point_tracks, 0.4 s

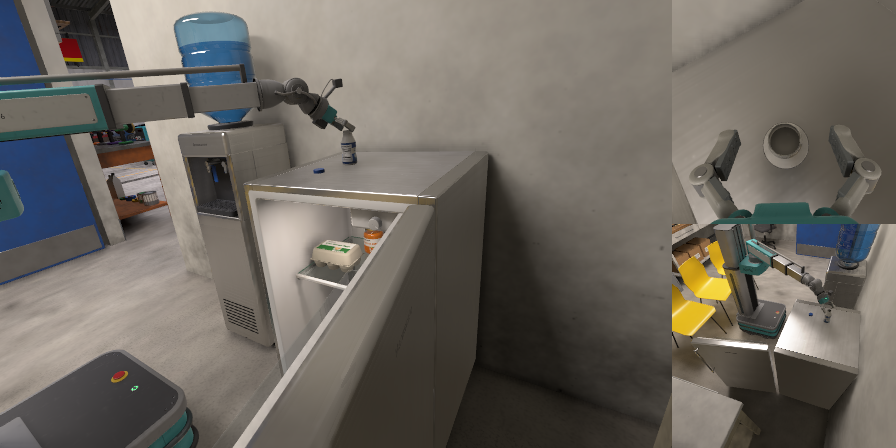R 37 -289 1002, 78 39 48, 40 28 -87, 70. Camera 1036, -10 -93 -34
0: (315.2, 106.2, 0.944)
1: (341.0, 128.0, 1.042)
2: (353.7, 128.9, 0.963)

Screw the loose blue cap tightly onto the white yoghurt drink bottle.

0: (314.7, 97.9, 0.937)
1: (340.4, 121.1, 1.034)
2: (353.2, 121.4, 0.956)
